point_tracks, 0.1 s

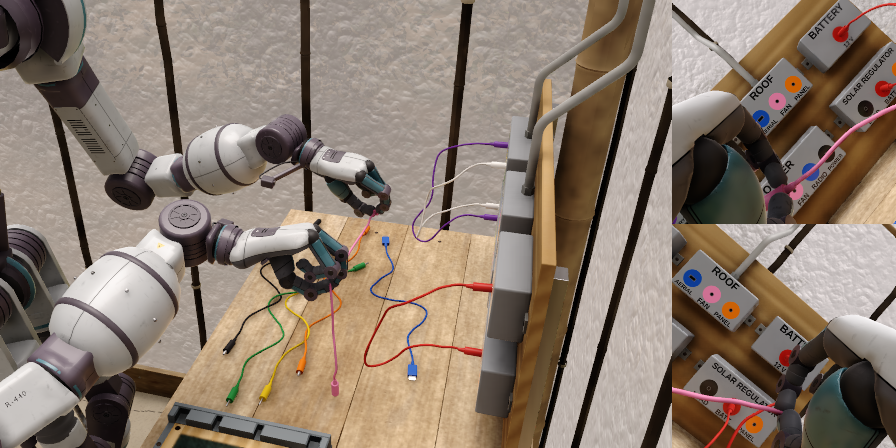R -2 105 1078, 66 73 17, 73 -55 -41, 0, tips 24 51 132, 32 64 135, 9 56 79. L 88 -23 1336, 62 73 29, -62 23 75, 0, tips 24 -44 133, 27 -70 135, 9 -56 78. Base. Camera 872, 0 -85 -52
0: (283.2, 234.0, 1.058)
1: (329.1, 292.2, 1.083)
2: (338.2, 285.8, 1.074)
3: (0.024, 0.051, 0.132)
4: (0.032, 0.064, 0.135)
5: (0.009, 0.056, 0.079)
10: (342.2, 165.6, 1.301)
11: (376.1, 212.8, 1.343)
12: (382.9, 210.4, 1.328)
13: (0.024, -0.044, 0.133)
14: (0.027, -0.070, 0.135)
15: (0.009, -0.056, 0.078)
base: (0.000, 0.000, 0.000)

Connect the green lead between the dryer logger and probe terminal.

0: (284.5, 248.2, 1.048)
1: (326.2, 308.6, 1.078)
2: (335.9, 303.1, 1.070)
3: (0.026, 0.061, 0.127)
4: (0.030, 0.054, 0.129)
5: (0.009, 0.055, 0.079)
10: (347.6, 172.0, 1.288)
11: (379.6, 220.2, 1.333)
12: (386.6, 218.3, 1.318)
13: (0.025, -0.049, 0.131)
14: (0.028, -0.065, 0.132)
